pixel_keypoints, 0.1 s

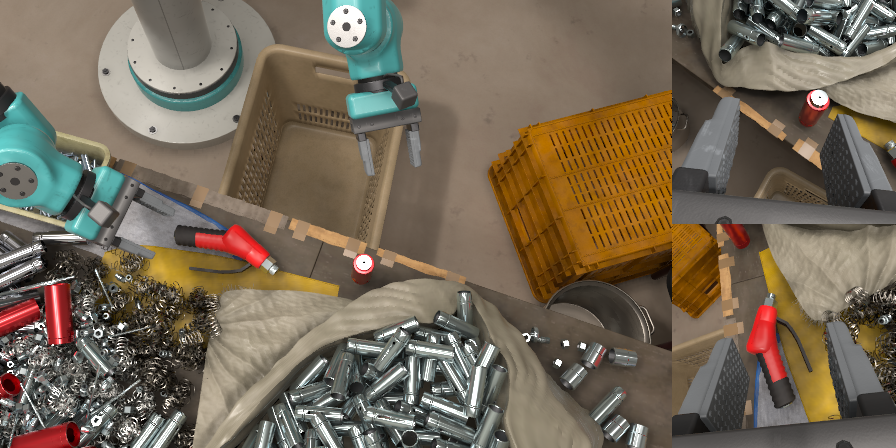R -255 9 932, 74 43 51, -37 90 -22, 54. L 80 -89 958, 18 96 22, -98 19 -2, 56. Camera 1828, 2 -31 -95

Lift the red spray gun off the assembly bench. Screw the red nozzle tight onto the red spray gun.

R249473538338477535323550538 L523335512519467509569445514
